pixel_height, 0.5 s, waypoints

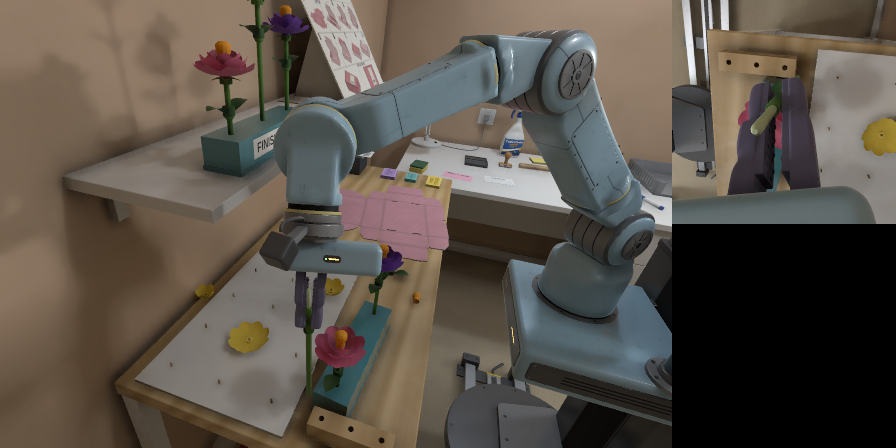R -17 290 297, -2 90 -44, -100 0 5, 6. Base. Camera 535, 3 50 87, 100 -6 0

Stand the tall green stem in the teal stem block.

R282313256539499498498
